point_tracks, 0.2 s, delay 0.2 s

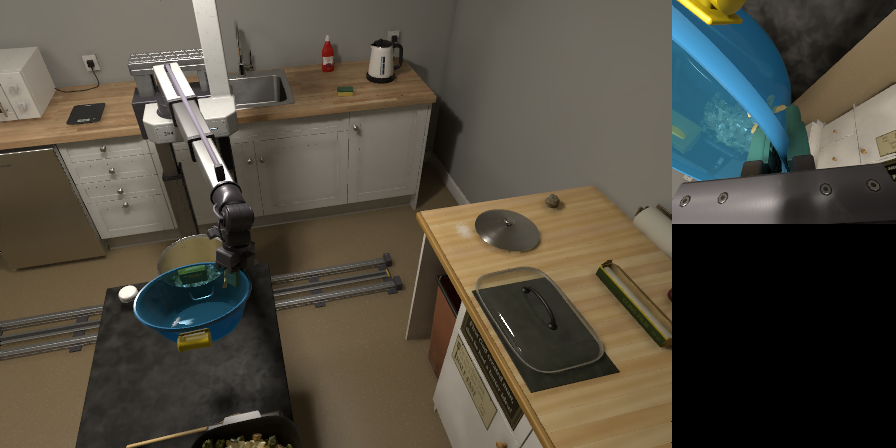R -268 146 1186, -13 88 46, 49 -35 80, 9. Base. Camera 2107, 0 -75 -67
0: (235.5, 238.9, 1.131)
1: (230.4, 280.3, 1.175)
2: (237.7, 275.4, 1.198)
base: (0.000, 0.000, 0.000)

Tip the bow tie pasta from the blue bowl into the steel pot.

0: (236.1, 238.5, 1.132)
1: (231.5, 279.2, 1.178)
2: (236.6, 275.9, 1.194)
